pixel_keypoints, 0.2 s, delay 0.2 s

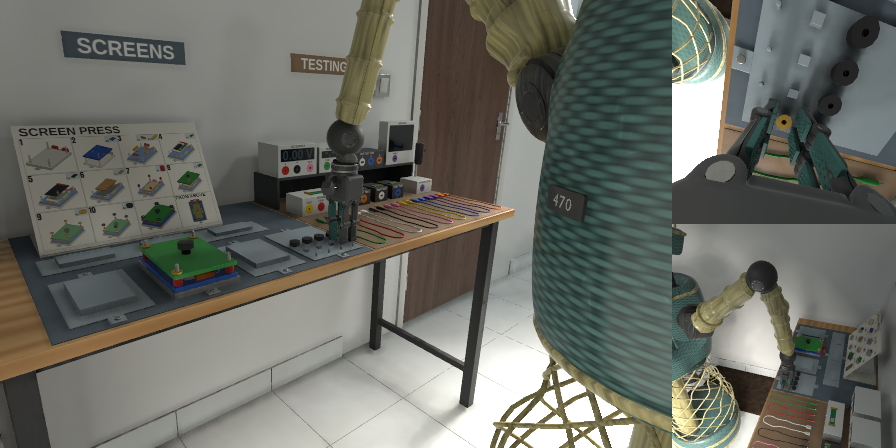R 16 23 1056, -2 96 29, -65 -23 72, 24. Base. Camera 349, 3 -96 -29

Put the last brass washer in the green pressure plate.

R507440499510514503501509495 B500500500
